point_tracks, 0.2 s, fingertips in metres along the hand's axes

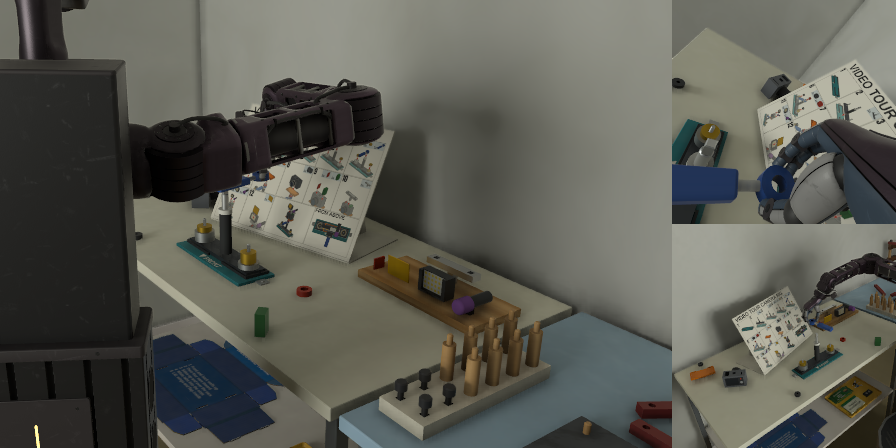R -158 -108 1567, -11 94 32, -25 -33 91, 28, tips 13 19 104, 20 59 106, 6 59 105, -8 36 47, -19 35 43. Base. Camera 636, 3 -94 -34
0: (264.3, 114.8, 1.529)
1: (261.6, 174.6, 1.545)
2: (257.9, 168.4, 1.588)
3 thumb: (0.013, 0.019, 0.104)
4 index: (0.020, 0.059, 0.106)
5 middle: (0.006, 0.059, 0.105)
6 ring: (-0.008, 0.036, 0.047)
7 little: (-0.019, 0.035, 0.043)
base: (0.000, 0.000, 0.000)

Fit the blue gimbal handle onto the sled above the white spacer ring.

0: (241.6, 106.7, 1.519)
1: (238.7, 166.0, 1.540)
2: (234.0, 162.0, 1.568)
3 thumb: (0.015, 0.042, 0.097)
4 index: (0.019, 0.047, 0.102)
5 middle: (0.005, 0.049, 0.101)
6 ring: (-0.009, 0.035, 0.048)
